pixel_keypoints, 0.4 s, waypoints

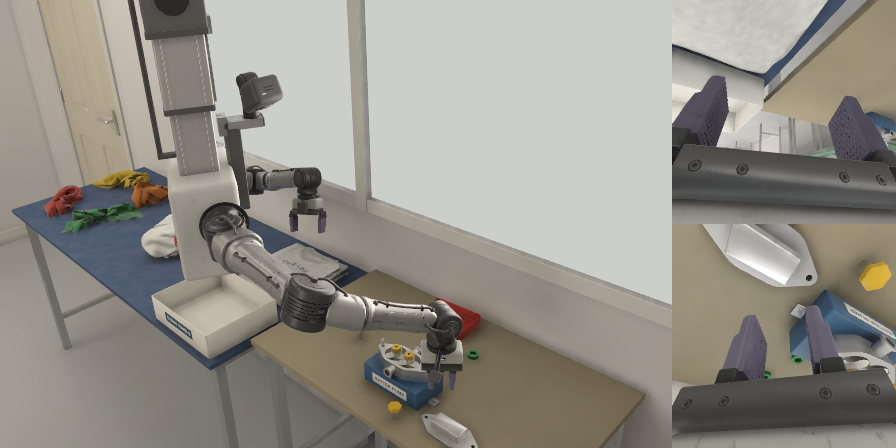R 253 377 1536, 6 89 44, -99 1 12, 38. L -96 16 2185, 0 99 12, 91 5 -42, 94. Base. Camera 1173, -6 -89 -45

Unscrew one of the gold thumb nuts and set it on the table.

R595652518600720507588704528 L471453500 B500500500
